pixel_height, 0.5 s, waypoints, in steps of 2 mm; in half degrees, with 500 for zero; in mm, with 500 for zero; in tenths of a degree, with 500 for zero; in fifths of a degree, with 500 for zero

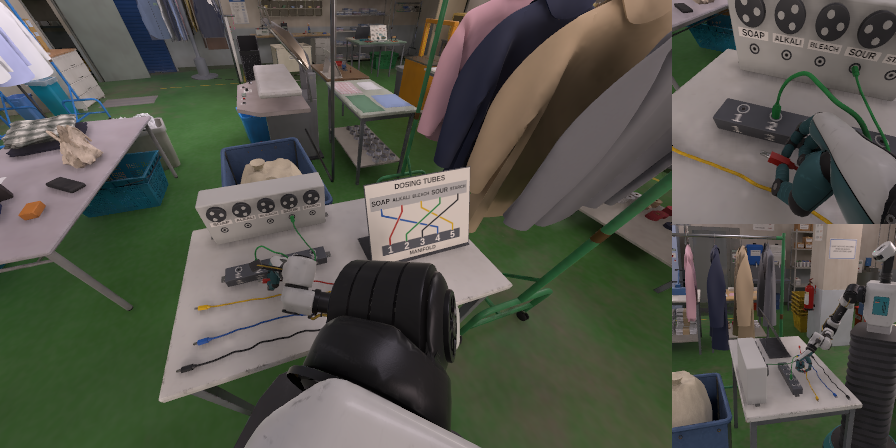R -212 642 377, -47 87 -16, -21 6 98, 2, tips 17 34 107, 18 57 109, 6 45 63, -10 42 56, -22 42 51. Base. Head -67 45. Camera 1514, 0 71 71, 100 -1 0

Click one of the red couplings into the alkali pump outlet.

R226278459468536516498t502513493i503487492m500500500r499501499l500500500 B500500500
